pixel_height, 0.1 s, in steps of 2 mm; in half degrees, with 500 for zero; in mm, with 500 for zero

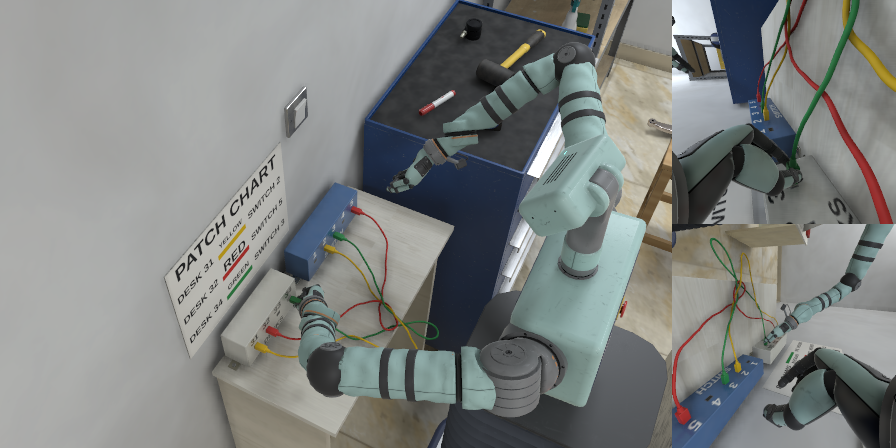R 123 1278 1233, -67 68 31, -44 -2 -90, 16, tips 12 20 104, 13 59 105, 5 37 62. L -110 1454 1011, -63 69 36, -47 3 -88, 2, tips 17 -30 104, 14 -50 106, 6 -38 53. Camera 2310, -1 76 65, 100 1 0

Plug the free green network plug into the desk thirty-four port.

R392182516500500500501t500499500i500500500m500500500 L293299428500499501498t503465480i508536477m500500500
